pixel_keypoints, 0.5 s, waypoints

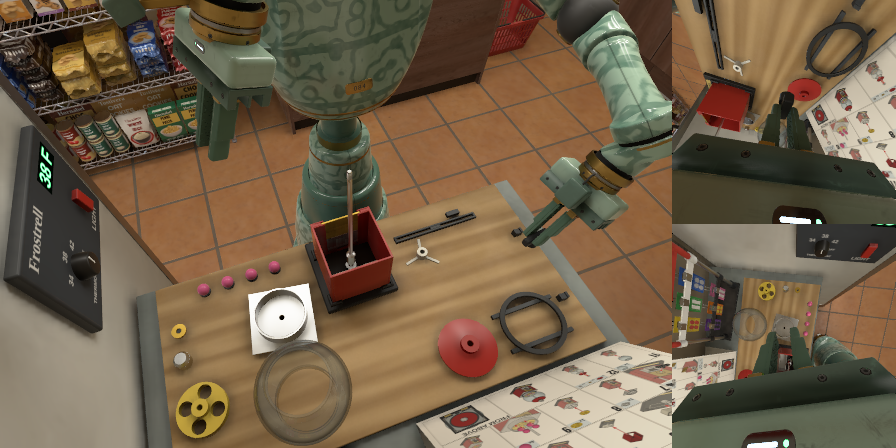R -137 -91 456, -29 72 63, -62 -64 45, 18. L 332 17 680, -44 67 59, 46 74 -50, 11. Base. Camera 792, -4 -55 -84

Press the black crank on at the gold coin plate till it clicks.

R387201505383380504366352504 L754427501701515504693501496 B407500500
